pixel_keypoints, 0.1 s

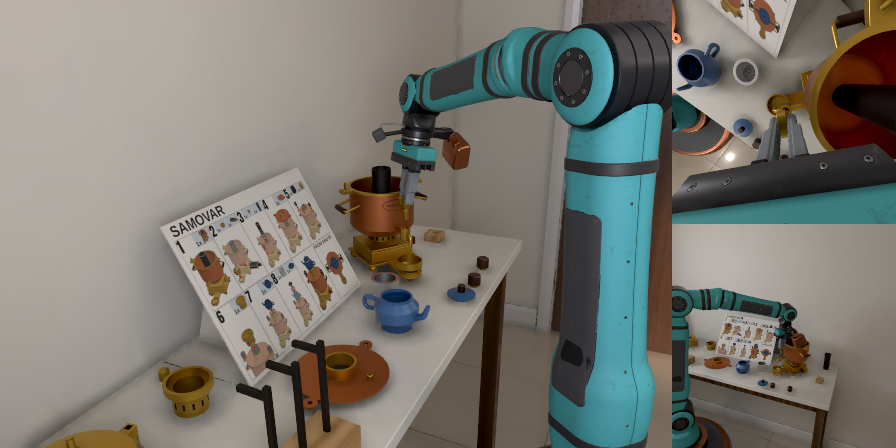R 157 -58 1259, -12 96 27, -39 -29 87, 11. Camera 564, -4 -94 -33

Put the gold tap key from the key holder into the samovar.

R576386502571467504566463500
